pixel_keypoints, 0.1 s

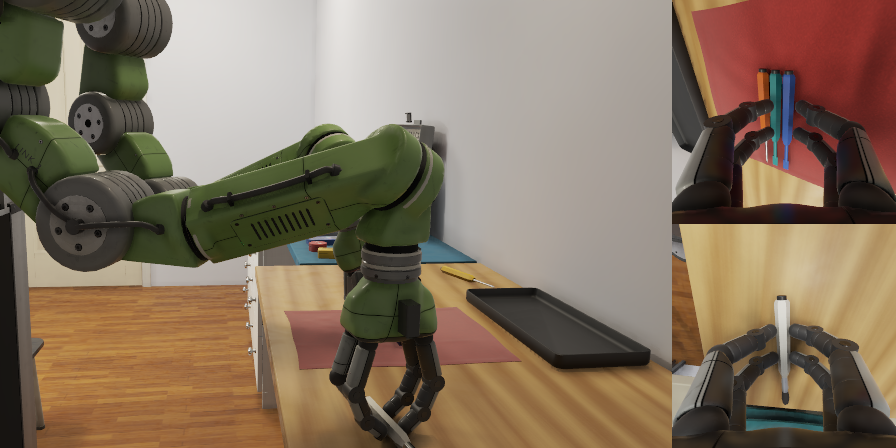R 51 199 648, -2 99 16, 94 -4 35, 12, tips 18 -15 146, 18 13 145, -18 13 145, -18 -14 145. L 82 135 933, 35 91 21, -92 38 -9, 23, tips 18 20 146, 18 -20 146, -18 -19 146, -18 19 146. Base. Camera 312, 3 -99 -16

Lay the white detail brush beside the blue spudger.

R552616500540785504557780497t500505498i500493498m500493498r500508497 L528494514538611514568593515t500503500i500498500m500497500r500503500 B500500500
